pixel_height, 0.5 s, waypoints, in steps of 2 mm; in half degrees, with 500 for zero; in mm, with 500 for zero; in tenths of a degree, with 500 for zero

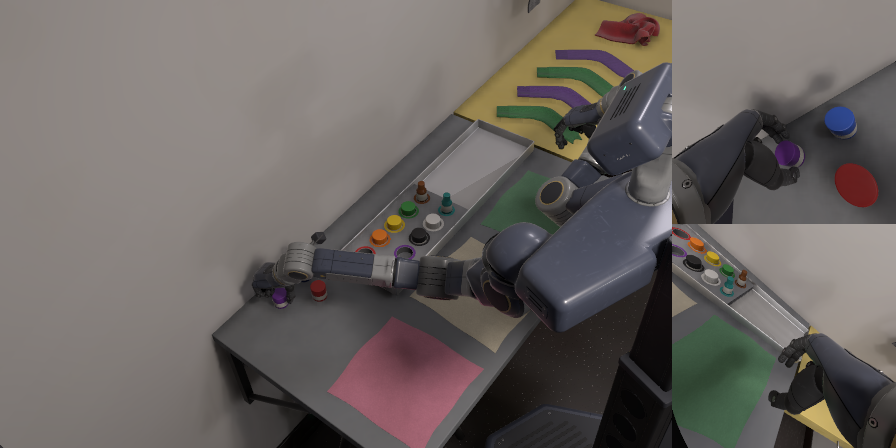R 469 1227 1377, 0 100 0, -79 0 62, 46, tips 15 16 124, 24 77 125, 7 77 125, -10 40 66, -22 39 59. L -287 1371 1088, 0 100 1, 82 0 -57, 47, tips 15 -16 125, 24 -78 125, 6 -77 126, -10 -40 66, -21 -39 60. Base. Camera 2207, -8 72 69, 99 11 0

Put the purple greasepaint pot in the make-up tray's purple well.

R574146490500500500501t500499500i500500500r500500500l500500499 L278293418500500500483t500493500i500510500m500512500r500500500l500500500 B500500500
